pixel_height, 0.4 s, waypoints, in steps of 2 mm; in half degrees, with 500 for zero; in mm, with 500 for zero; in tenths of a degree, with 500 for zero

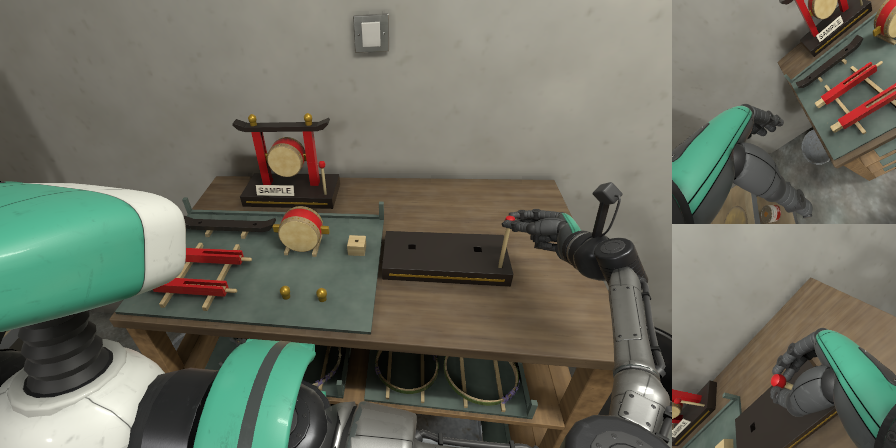R 301 500 623, -73 27 63, 68 25 69, 12, tips 14 32 124, 24 59 126, 6 60 125, -10 43 56, -22 41 51. L -556 404 550, 0 100 0, -15 0 -99, 96, tips 15 12 123, 21 -106 124, 4 -106 125, -12 -107 122, -28 -104 102. Base. Camera 1436, -5 61 79, 100 9 0

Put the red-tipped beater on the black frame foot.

R512222465500500500488t501509498i499494498m500497499r500500500l500500500
